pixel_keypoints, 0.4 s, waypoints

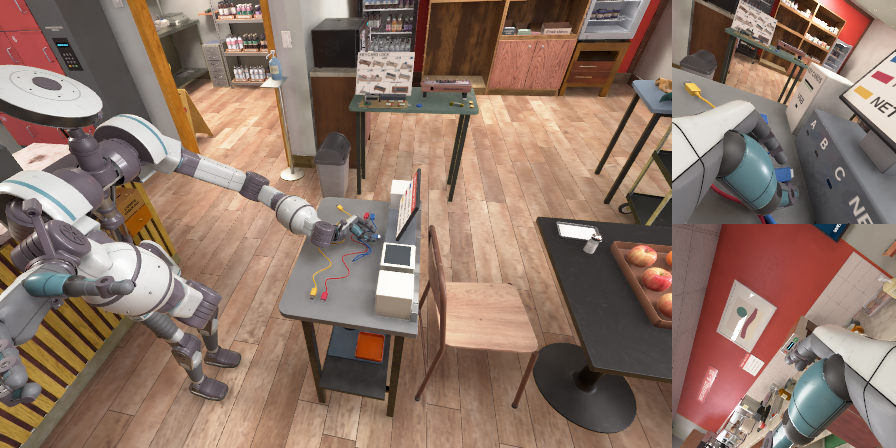R -325 131 417, 94 15 -30, -33 59 -74, 119, tips 21 -14 152, 30 130 154, 6 130 155. L 155 45 1453, 86 42 29, -7 65 -75, 17, tips 21 -32 153, 23 -84 155, 9 -54 92. Base. Camera 1023, -6 -76 -65

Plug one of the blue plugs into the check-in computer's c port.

R178621498285594500183732500t500500500i500500500m500500500 L511499497535517505534513498t501495499i501504499m500500499 B500500500
